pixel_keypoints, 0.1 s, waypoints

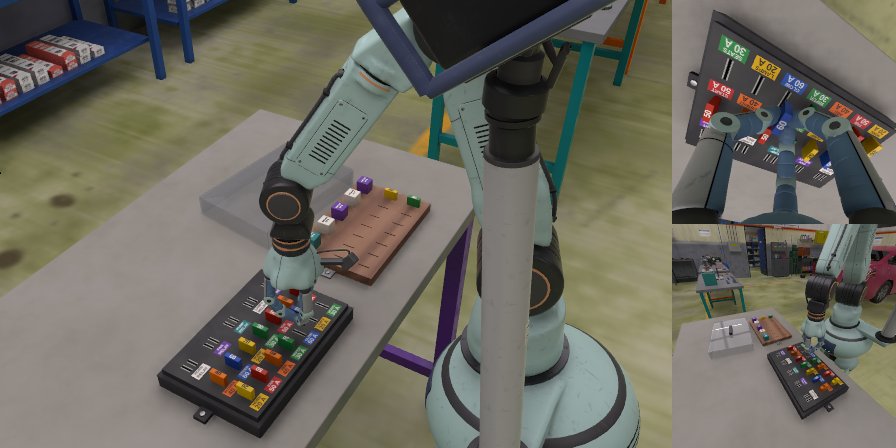R -66 150 1134, 2 78 62, -50 54 -67, 3, tips 0 -12 145, 5 7 144, -5 7 143. Base. Camera 904, 0 -79 -62

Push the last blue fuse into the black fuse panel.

R456558504470620516449658489t500536471i464475455m535476458 B500500500
